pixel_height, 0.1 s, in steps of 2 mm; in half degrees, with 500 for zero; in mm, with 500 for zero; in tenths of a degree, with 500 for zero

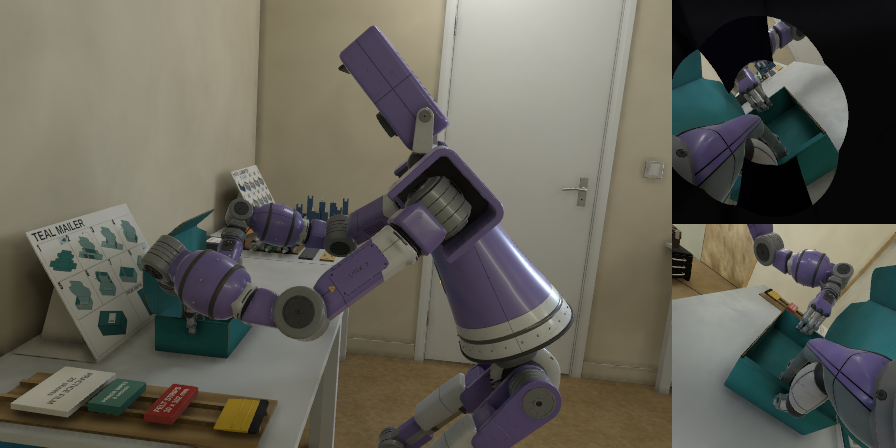R -250 468 1435, -1 100 -7, -12 -7 -99, 5, tips 15 36 124, 21 55 126, 4 56 125, -13 56 121. L -280 469 1187, 1 99 11, -12 11 -99, 5, tips 15 -36 124, 21 -56 125, 3 -57 125, -13 -57 122. Base. Camera 1314, 1 19 98, 100 -6 0

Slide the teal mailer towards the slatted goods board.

R229291423500500500495t502514495i499490496m500497499r501497498 L194325423500500500495t501486495i499508497m500503499r501504498 B507510500
